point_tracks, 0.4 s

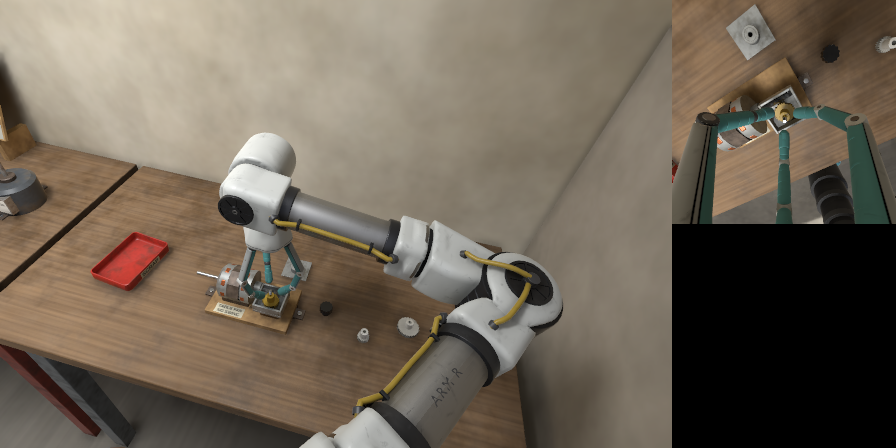R -129 125 736, -9 72 69, 27 69 -68, 29, tips 0 -21 200, 18 11 199, -18 11 200. Base. Camera 703, 9 -72 -68
0: (267.7, 245.5, 0.653)
1: (267.9, 276.7, 0.753)
2: (271.7, 296.7, 0.720)
3: (0.000, -0.021, 0.200)
4: (0.018, 0.011, 0.199)
5: (-0.018, 0.011, 0.200)
base: (0.000, 0.000, 0.000)

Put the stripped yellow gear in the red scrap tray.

0: (267.6, 255.9, 0.669)
1: (267.6, 285.5, 0.768)
2: (271.3, 305.4, 0.735)
3: (0.000, -0.020, 0.199)
4: (0.017, 0.010, 0.199)
